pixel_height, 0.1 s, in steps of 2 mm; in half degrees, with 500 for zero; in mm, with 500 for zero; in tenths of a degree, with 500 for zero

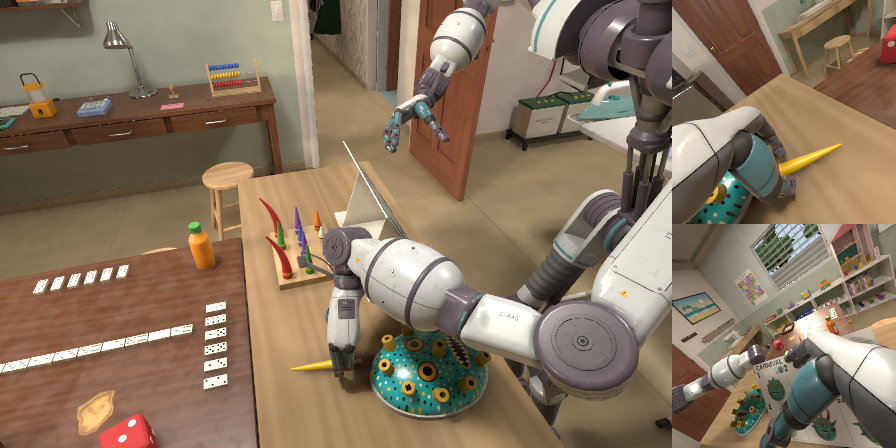R 206 465 997, 18 42 -89, -98 -1 -20, 119, tips 21 -14 152, 30 130 154, 6 130 154. L -26 749 515, -8 100 0, -8 0 100, 20, tips 21 -30 153, 23 -86 155, 9 -54 93. Base. Camera 1541, -2 60 80, 100 4 0

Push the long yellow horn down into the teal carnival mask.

R418139538t500500500i500500500m500500500 L335361390500500501493t500495500i500505500m500500500 B500500500
